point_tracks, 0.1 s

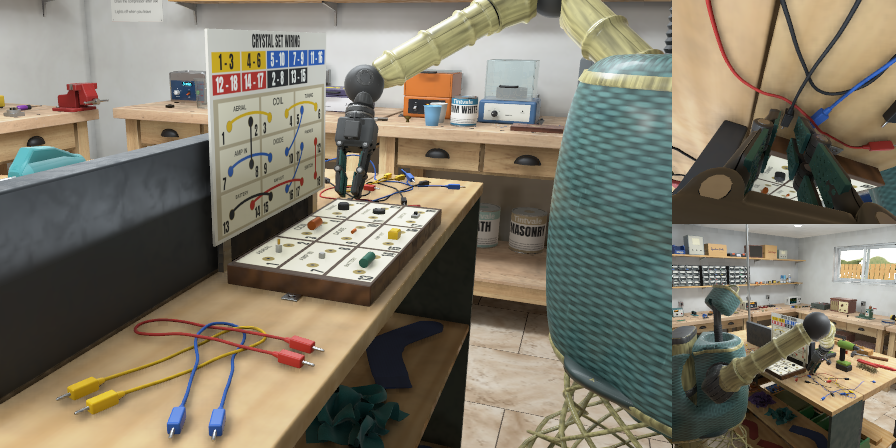R 27 -78 1359, -15 97 -19, 96 9 -27, 21. Base. Camera 1219, 2 -96 -27
0: (356.0, 132.2, 1.382)
1: (338.6, 185.3, 1.364)
2: (357.5, 186.8, 1.353)
base: (0.000, 0.000, 0.000)

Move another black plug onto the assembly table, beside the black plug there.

0: (354.8, 137.3, 1.380)
1: (337.6, 190.7, 1.362)
2: (356.5, 192.2, 1.351)
